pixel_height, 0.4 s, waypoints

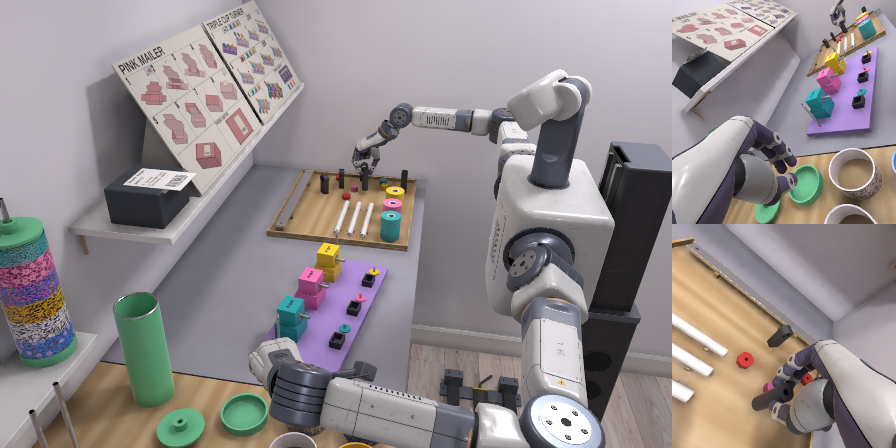R 109 766 1682, -1 100 0, -98 -1 18, 14, tips 15 32 124, 24 61 125, 6 61 125, -10 40 62, -21 39 56. L -79 689 662, -11 94 32, 31 34 -89, 5, tips 15 -37 124, 24 -57 125, 6 -56 126, -10 -40 66, -22 -39 60. Base. Camera 861, 1 50 87, 100 -1 0

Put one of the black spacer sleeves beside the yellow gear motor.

R361169137500498500486t501513496i499494498m500494497r500501495l500500497 L282382172t500500500i500500500m500500500r500500500l500500500 B500500500
